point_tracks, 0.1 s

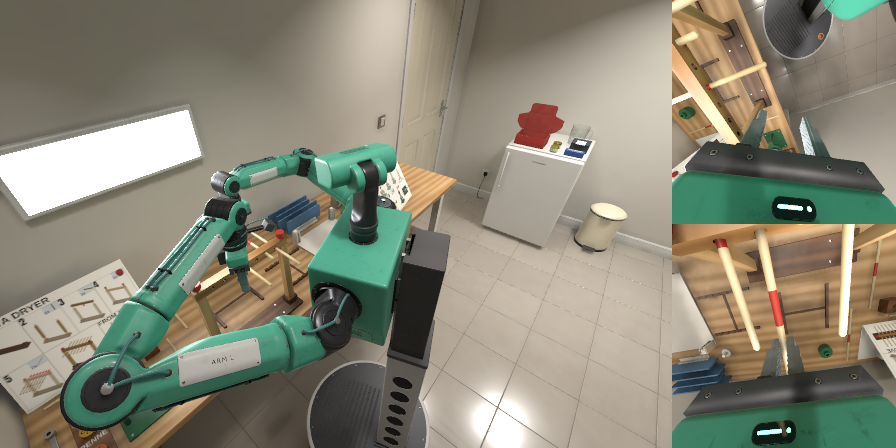R -352 37 1117, 1 81 59, -66 45 -60, 9. L -243 146 817, 3 81 58, 32 54 -78, 50. Base. Camera 1865, -2 -81 -59
0: (231.0, 205.6, 1.046)
1: (241.4, 231.4, 1.126)
2: (234.5, 235.3, 1.109)
10: (233.6, 243.1, 0.747)
11: (244.7, 287.5, 0.789)
12: (242.3, 269.5, 0.844)
base: (0.000, 0.000, 0.000)

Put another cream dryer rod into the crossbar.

0: (236.2, 208.7, 1.030)
1: (246.3, 234.8, 1.109)
2: (239.8, 238.6, 1.092)
10: (233.5, 243.1, 0.747)
11: (244.6, 287.6, 0.789)
12: (242.2, 269.5, 0.844)
